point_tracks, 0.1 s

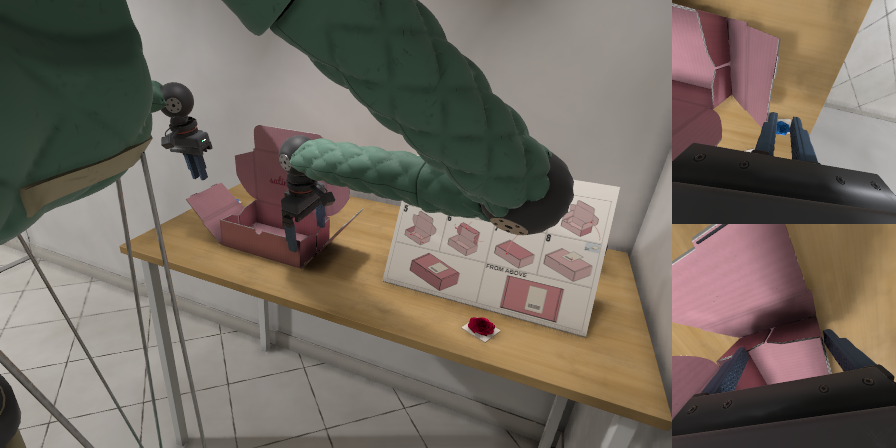R -69 24 1064, 5 83 56, -55 49 -68, 105. L -378 -137 1212, 12 83 55, -89 -16 43, 19. Base. Camera 562, 3 -90 -44
0: (302.0, 190.2, 0.996)
1: (321.0, 220.4, 1.106)
2: (290.6, 246.6, 1.021)
10: (185.2, 132.7, 1.146)
11: (193.0, 172.7, 1.220)
12: (203.8, 174.3, 1.204)
base: (0.000, 0.000, 0.000)

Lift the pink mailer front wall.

0: (303.7, 193.1, 1.003)
1: (321.3, 224.7, 1.111)
2: (291.2, 249.2, 1.024)
10: (186.0, 147.2, 1.160)
11: (194.5, 185.7, 1.238)
12: (209.4, 186.9, 1.213)
